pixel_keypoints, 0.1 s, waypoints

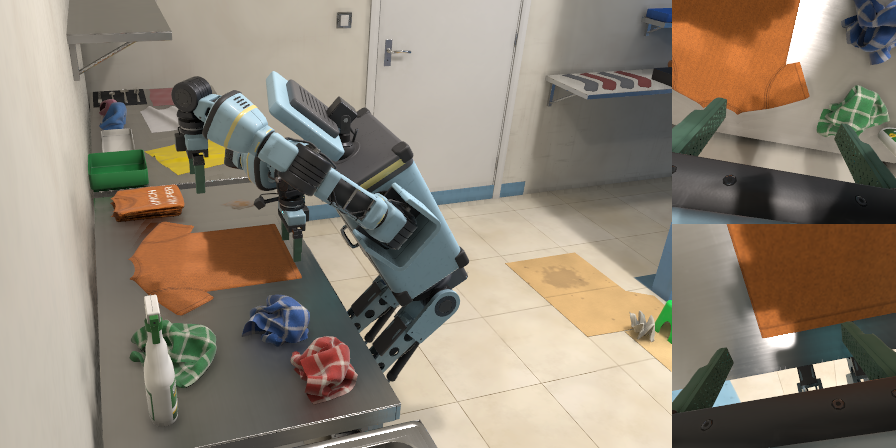R -122 60 1827, -4 88 47, -32 -45 83, 110. L -335 -110 1620, -4 89 46, 31 44 -84, 110. Base. Camera 1887, 3 -89 -46

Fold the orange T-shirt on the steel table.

R455475500459545510451522491 L358373503363454514358432493 B500500500
